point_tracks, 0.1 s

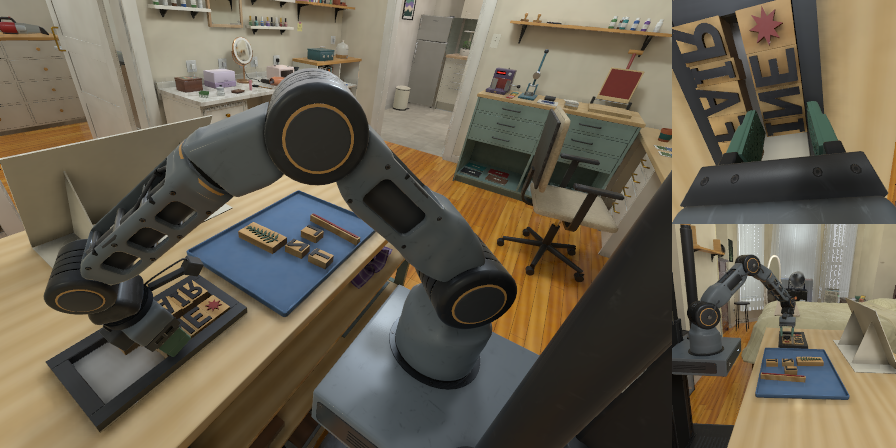R -286 186 539, 12 64 76, 82 36 -43, 52. Base. Camera 1351, 8 -83 -55
0: (120.8, 300.5, 0.448)
1: (153.0, 322.2, 0.555)
2: (178.4, 344.2, 0.523)
base: (0.000, 0.000, 0.000)

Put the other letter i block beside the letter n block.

0: (121.2, 300.5, 0.448)
1: (151.5, 320.6, 0.557)
2: (180.9, 346.1, 0.521)
